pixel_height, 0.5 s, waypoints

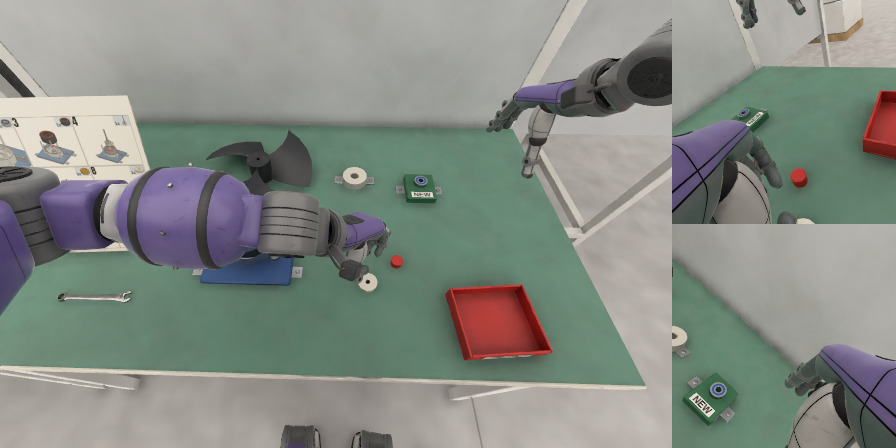R 301 327 391, 0 100 0, -15 0 99, 96, tips 15 -12 123, 21 106 124, 4 106 125, -13 107 122. L 64 455 231, 22 96 -16, -61 0 -79, 15, tips 17 -26 106, 17 -67 107, 6 -44 73, -10 -40 65. Base. Head 4 55. Camera 536, 0 82 57, 100 0 0

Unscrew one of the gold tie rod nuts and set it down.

R509146209t500500500i500500500m500500500r500500500 L346236126503560506493t500496500i501506500m500500500r500501500 B500500500
